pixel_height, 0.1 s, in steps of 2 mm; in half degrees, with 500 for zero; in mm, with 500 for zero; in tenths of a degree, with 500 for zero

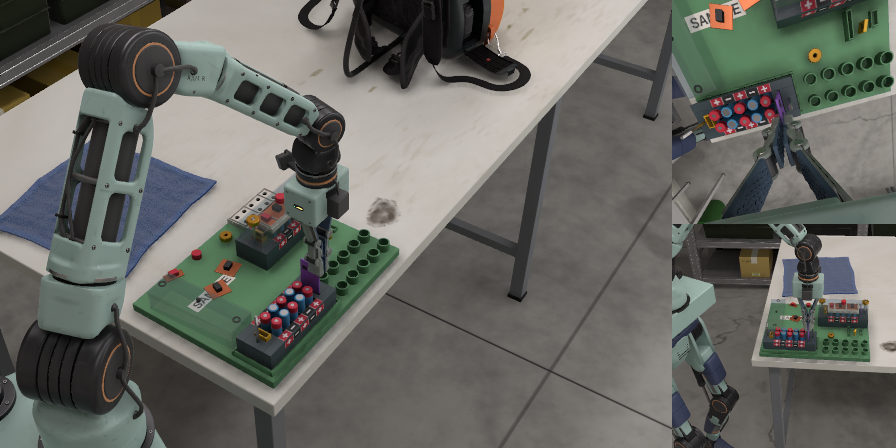R -31 1072 1128, 0 100 0, 58 0 82, 2. Base. Camera 2066, 0 66 75, 100 0 0

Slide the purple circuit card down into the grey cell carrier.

R317263495500500500498 B500500500
